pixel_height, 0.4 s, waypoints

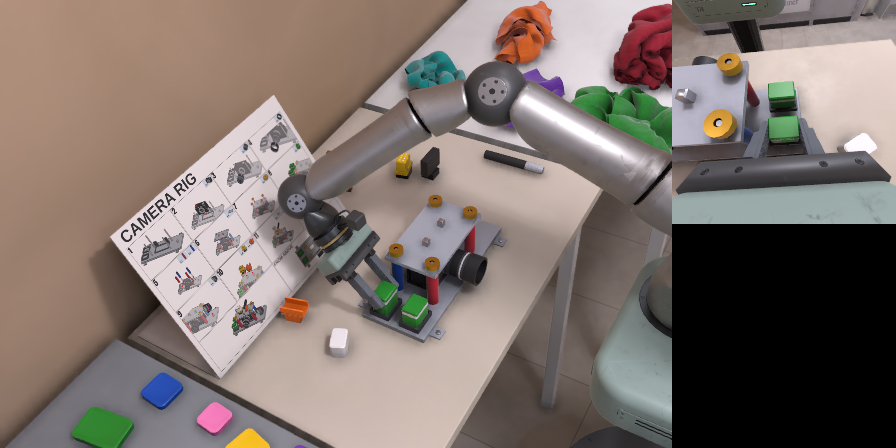R -20 1012 912, 57 73 -38, -55 0 -84, 40. Base. Camera 1063, -7 68 73, 99 10 0

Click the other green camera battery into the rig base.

R383301027501501501490 B500500500
